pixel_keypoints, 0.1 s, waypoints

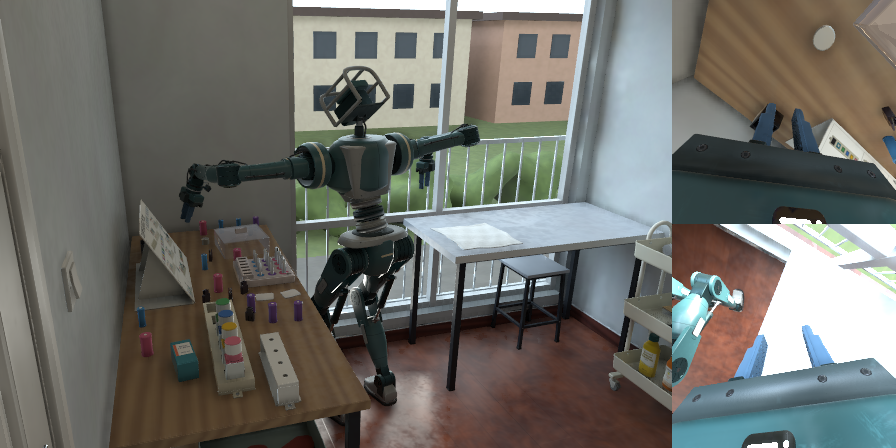R 431 -190 2707, -1 95 32, 57 -26 78, 50. L -630 -26 2322, -33 90 28, 69 43 -58, 24. Base. Camera 853, 1 -95 -32

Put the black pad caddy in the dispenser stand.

R588405500 L335465483327508476325502481 B500500500
